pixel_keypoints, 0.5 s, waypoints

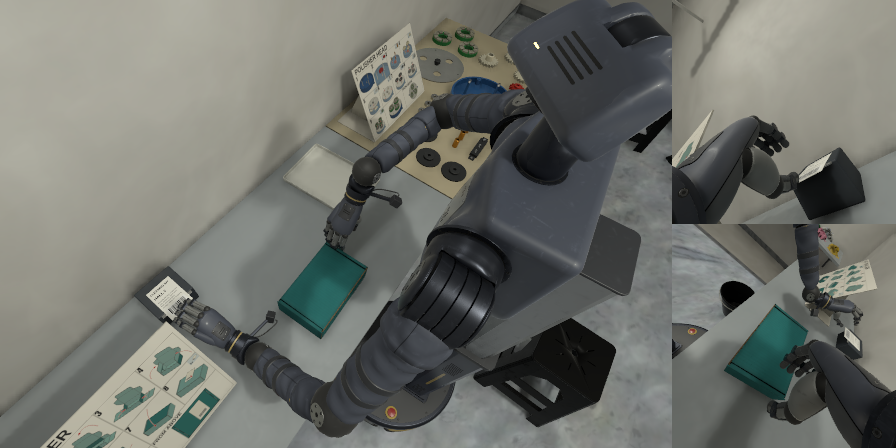R 33 37 1045, 2 43 90, -57 75 -34, 52, tips 15 13 125, 21 80 125, 4 80 125, -12 81 122, -27 83 109. L -381 228 957, -83 -16 54, 32 66 68, 40, tips 15 -19 124, 21 -74 125, 4 -75 125, -12 -75 122, -28 -77 109. Base. Camera 1077, 6 -52 -85

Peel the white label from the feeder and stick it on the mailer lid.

R509503538516512535501544533t500500500i500500500m500500500r500500500l500501500 L389654539368643539354625535t500500500i500500500m500500500r500500500l500499500 B500500500
